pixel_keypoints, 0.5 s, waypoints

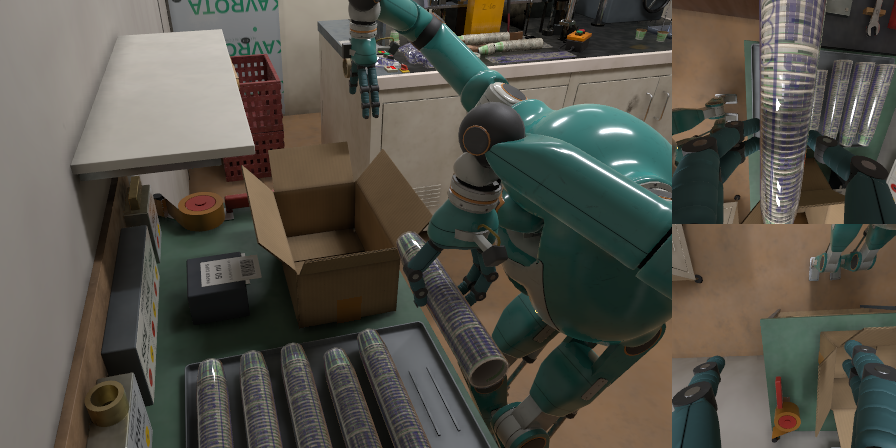R 60 -292 1231, 0 82 58, 25 56 -79, 126, tips 0 -75 146, 12 74 147, -12 74 147. L 146 97 714, -13 84 52, -96 3 -28, 46, tips 0 31 145, 12 -32 147, -12 -32 147. Base. Camera 727, 0 -83 -56

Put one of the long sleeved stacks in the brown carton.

R525236501t500500500i500500500m500500500 L578411597545521592576519585t500491498i500508499m500508499 B500500500
